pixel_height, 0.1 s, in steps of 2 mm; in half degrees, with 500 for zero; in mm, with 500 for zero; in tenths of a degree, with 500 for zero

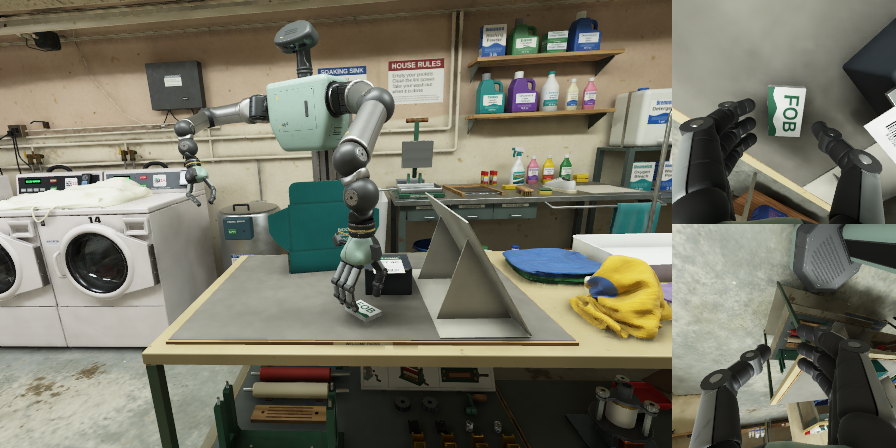R -559 221 1378, 25 94 -23, 93 -17 33, 30, tips 0 -24 145, 23 23 146, 0 23 147, -23 23 147. L 48 347 706, -1 100 0, 81 0 58, 65, tips 0 42 145, 23 -41 147, 0 -41 147, -23 -40 147. Base. Camera 1222, -1 24 97, 100 4 0

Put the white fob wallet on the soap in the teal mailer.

R203200501500500500501t500500500m500500500r500500500 L363303427500497500501i500500500m500500500 B500500500
